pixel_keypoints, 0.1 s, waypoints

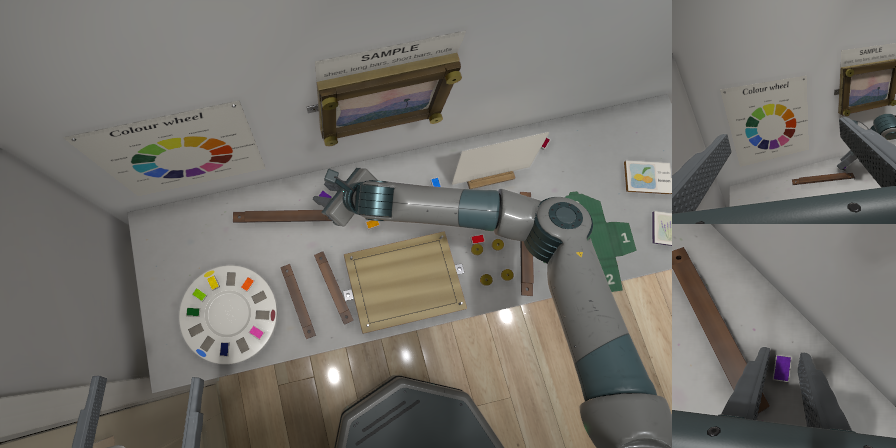R -28 -74 1224, -42 -11 90, 60 -77 19, 34. L -260 224 696, 2 -90 44, 100 0 -6, 128. Base. Camera 2000, 0 -24 -97

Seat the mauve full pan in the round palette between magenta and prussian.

R509458507480469506495440507 L294873500364742500260739500 B501500500
